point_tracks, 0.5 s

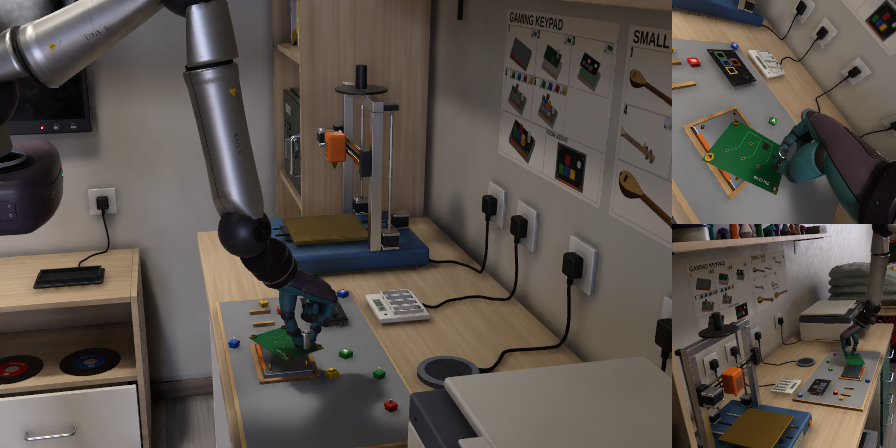R -49 181 1296, -1 95 32, 81 -18 56, 3, tips 15 34 124, 16 60 125, 7 45 62, -10 43 56, -22 41 51. Base. Camera 1441, 0 -95 -31
0: (304.1, 266.1, 1.258)
1: (298.5, 337.3, 1.290)
2: (310.5, 333.6, 1.303)
3: (0.015, 0.034, 0.124)
4: (0.016, 0.060, 0.125)
5: (0.007, 0.045, 0.062)
6: (-0.010, 0.043, 0.056)
7: (-0.022, 0.041, 0.051)
base: (0.000, 0.000, 0.000)

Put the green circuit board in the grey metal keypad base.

0: (293.7, 270.1, 1.288)
1: (288.8, 338.8, 1.323)
2: (300.8, 337.7, 1.327)
3: (0.016, 0.045, 0.121)
4: (0.017, 0.050, 0.122)
6: (-0.011, 0.043, 0.056)
7: (-0.021, 0.041, 0.051)
